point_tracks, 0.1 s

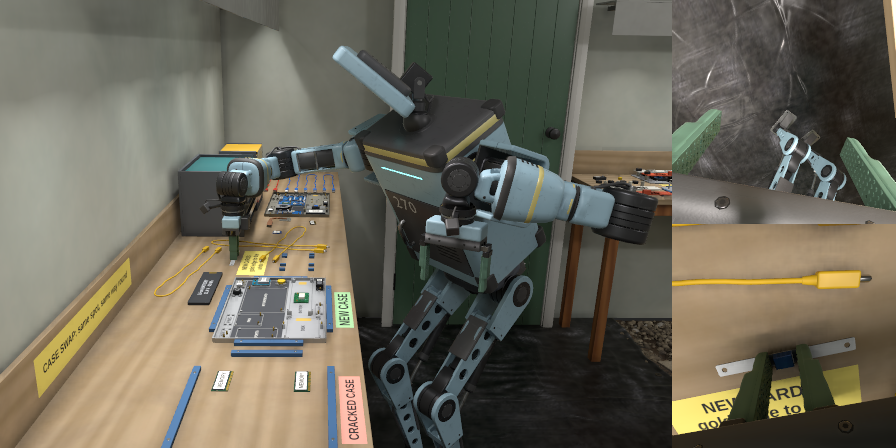R -296 87 1741, -2 96 28, -2 -28 96, 24. L 234 110 1195, -1 96 28, -86 -15 49, 110. Base. Camera 591, 1 -96 -28
0: (232.1, 213.2, 1.707)
1: (232.3, 255.4, 1.720)
2: (234.5, 250.4, 1.762)
10: (456.1, 220.5, 1.161)
11: (421.7, 271.9, 1.226)
12: (483.9, 284.7, 1.163)
base: (0.000, 0.000, 0.000)

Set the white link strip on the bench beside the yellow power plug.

0: (232.2, 212.7, 1.707)
1: (232.1, 255.2, 1.717)
2: (234.7, 249.6, 1.765)
10: (456.1, 220.4, 1.161)
11: (421.7, 271.8, 1.226)
12: (483.9, 284.6, 1.163)
